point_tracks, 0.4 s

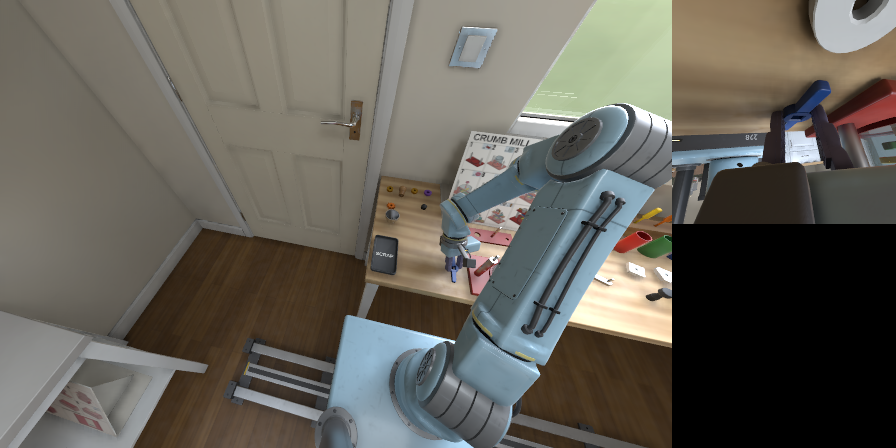R 358 134 704, 11 88 46, 97 -19 14, 27. Base. Camera 660, 0 -60 -80
0: (454.0, 232.9, 0.649)
1: (442.1, 267.5, 0.700)
2: (455.7, 264.2, 0.707)
base: (0.000, 0.000, 0.000)

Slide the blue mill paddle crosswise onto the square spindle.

0: (455.5, 231.1, 0.641)
1: (447.2, 265.2, 0.695)
2: (453.1, 263.9, 0.698)
